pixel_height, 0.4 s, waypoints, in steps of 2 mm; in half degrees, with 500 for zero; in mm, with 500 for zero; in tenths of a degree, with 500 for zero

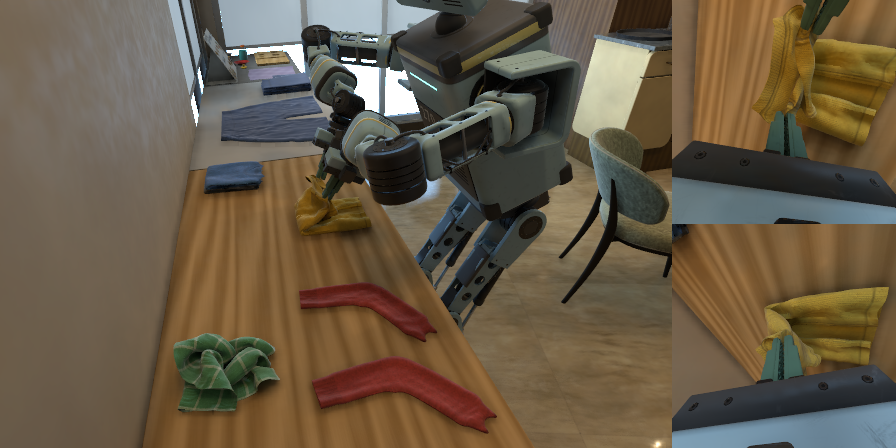R -62 533 1080, -40 87 -30, 89 45 11, 4. L -40 532 961, -50 86 9, 85 48 20, 3. Base. Camera 1445, -2 55 84, 100 4 0

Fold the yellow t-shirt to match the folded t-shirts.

R334182439499500504500 L341202440499499504501
